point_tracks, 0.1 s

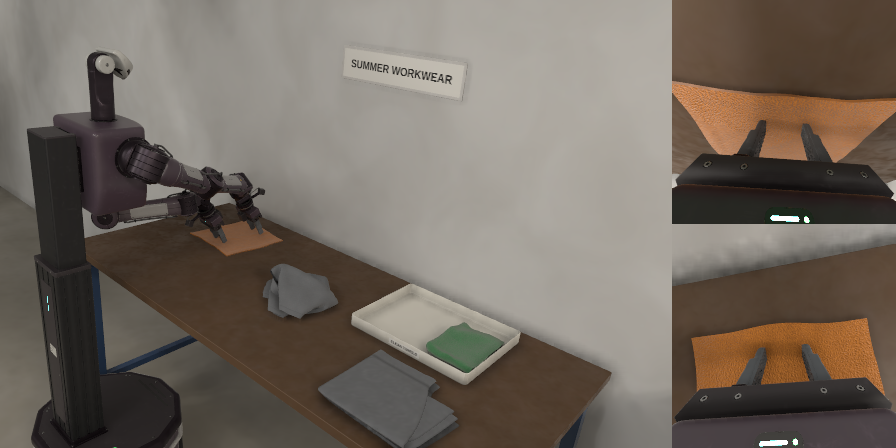R -338 20 2446, 25 75 61, 67 32 -67, 50. L -470 54 2335, 25 75 61, -67 -32 67, 50. Base. Camera 1757, 8 -93 -36
0: (245.6, 206.0, 2.373)
1: (250.6, 225.1, 2.470)
2: (260.2, 230.5, 2.423)
10: (207.4, 213.7, 2.262)
11: (214.3, 233.4, 2.358)
12: (223.7, 239.1, 2.311)
base: (0.000, 0.000, 0.000)

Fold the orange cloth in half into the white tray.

0: (245.6, 206.0, 2.373)
1: (251.2, 225.4, 2.467)
2: (259.5, 230.1, 2.426)
10: (207.4, 213.8, 2.261)
11: (214.9, 233.8, 2.355)
12: (223.0, 238.8, 2.314)
